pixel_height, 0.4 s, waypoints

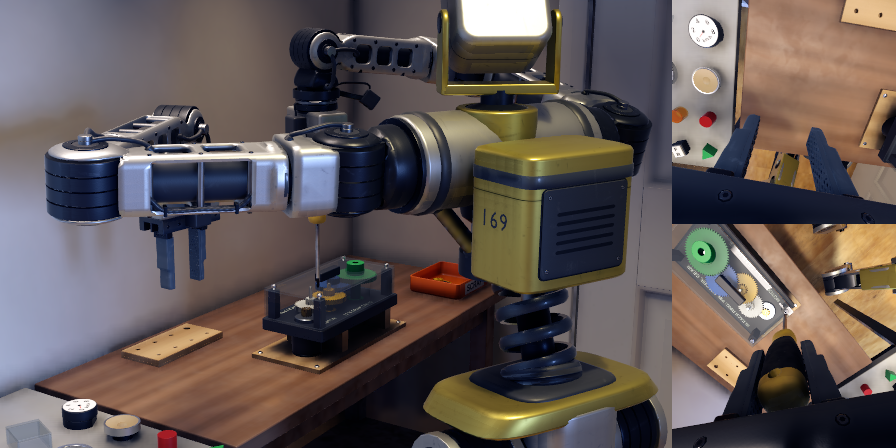R -29 316 1529, 0 100 1, 47 1 -88, 33. L -216 412 1391, 0 100 0, 60 0 80, 46. Base. Camera 600, 0 24 97, 100 0 0

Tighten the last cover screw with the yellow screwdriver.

R291175298500450500490 L182275188500500500500 B500500500
